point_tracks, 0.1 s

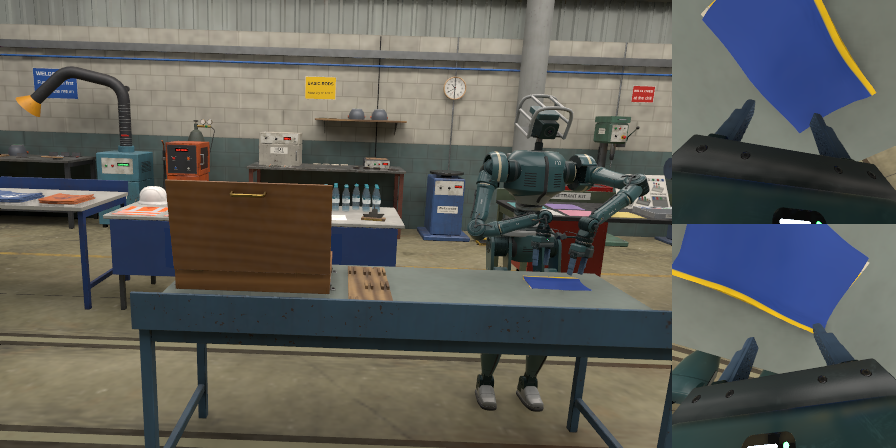R 924 175 2264, -7 99 7, -79 -1 -61, 78. L 1018 204 2133, -17 97 19, 80 2 60, 78. Base. Camera 663, 3 -98 -20
0: (542.3, 235.4, 2.256)
1: (545.4, 261.4, 2.294)
2: (533.5, 262.1, 2.234)
10: (581.8, 243.9, 2.110)
11: (580.1, 270.5, 2.162)
12: (568.4, 271.3, 2.103)
base: (0.000, 0.000, 0.000)

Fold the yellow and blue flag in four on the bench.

0: (544.9, 236.3, 2.252)
1: (549.5, 262.4, 2.285)
2: (535.0, 262.9, 2.237)
10: (579.4, 245.0, 2.099)
11: (579.1, 271.6, 2.151)
12: (564.2, 272.2, 2.104)
